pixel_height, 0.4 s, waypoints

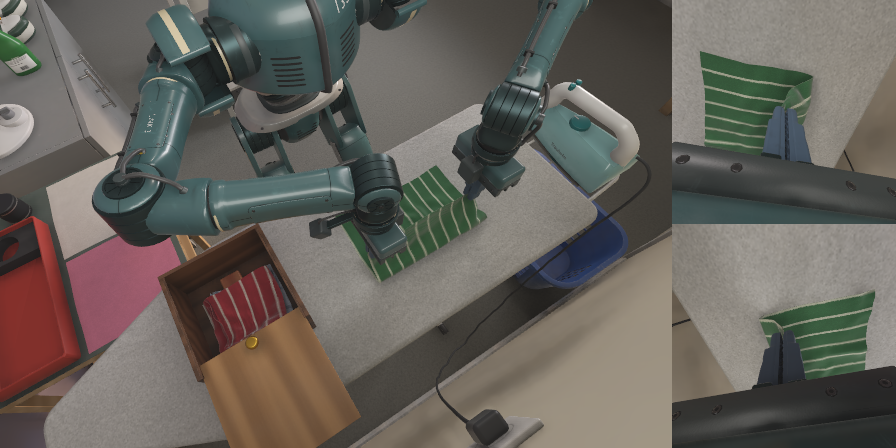R 31 606 247, 2 100 -2, -49 3 87, 1. L 220 602 358, 2 100 -2, 50 -2 -87, 2. Base. Camera 813, -5 90 44, 100 6 0

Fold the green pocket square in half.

R354228176504497502499 L447177179502497502498 B500500500
